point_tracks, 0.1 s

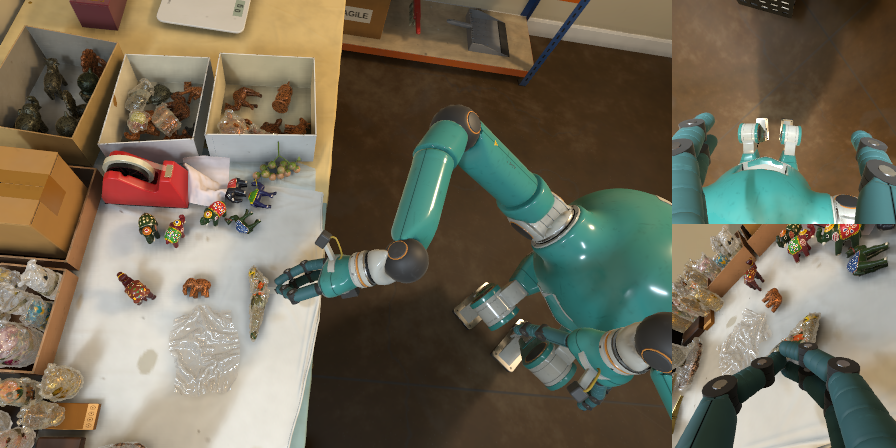R -94 114 770, -87 24 43, 27 -49 83, 0, tips 0 -6 145, 12 4 146, -12 4 147. L 367 235 710, -12 41 91, -65 -72 24, 126, tips 0 75 145, 12 -74 147, -12 -74 147. Camera 825, 12 -41 -91
0: (341.3, 273.0, 0.718)
1: (281.4, 288.9, 0.762)
2: (285.5, 282.3, 0.778)
3: (0.000, -0.006, 0.145)
4: (0.012, 0.004, 0.146)
5: (-0.012, 0.004, 0.147)
10: (603.4, 354.0, 0.602)
11: (520.8, 328.9, 0.728)
12: (587.8, 398.6, 0.693)
13: (0.000, 0.075, 0.145)
14: (0.012, -0.074, 0.147)
15: (-0.012, -0.074, 0.147)

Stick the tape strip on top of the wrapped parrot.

0: (334.9, 282.4, 0.735)
1: (273.6, 295.8, 0.770)
2: (277.5, 289.1, 0.787)
3: (0.000, -0.003, 0.144)
4: (0.012, 0.003, 0.145)
5: (-0.012, 0.001, 0.145)
10: (603.4, 354.1, 0.602)
11: (520.8, 328.9, 0.728)
12: (587.8, 398.7, 0.693)
